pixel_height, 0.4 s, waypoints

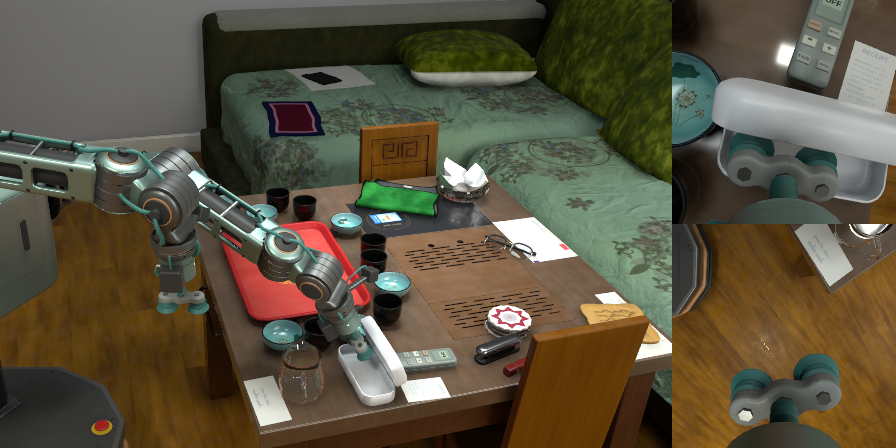R -209 703 1006, 4 100 4, 100 -4 -4, 40. L 82 911 1194, 43 89 13, 31 -2 -95, 40. Camera 967, 2 48 88, 100 -4 0

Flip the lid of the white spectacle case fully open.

R183307263 L366361014501499499500
